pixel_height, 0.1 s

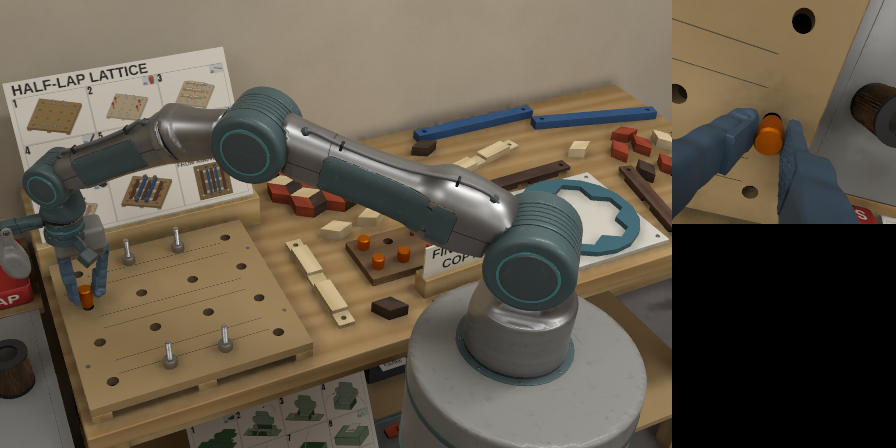R -427 1006 1106, -1 100 0, -90 -1 -43, 24. Base. Camera 1077, 1 60 80, 100 -2 0

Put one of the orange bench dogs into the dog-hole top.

R078296065500500500495
